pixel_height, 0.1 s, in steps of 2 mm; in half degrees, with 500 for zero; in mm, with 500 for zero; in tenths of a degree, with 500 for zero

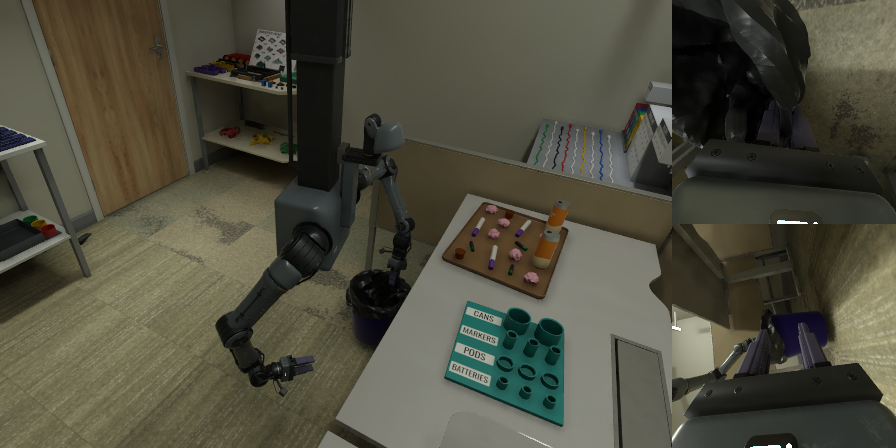R -44 1350 1015, 93 10 35, -9 100 -3, 41. L 333 1292 1451, -12 94 -32, 66 31 68, 17. Base. Camera 1581, 2 56 83, 100 -4 0

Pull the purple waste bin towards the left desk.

R309363116 L392281146499500501494 B509498502
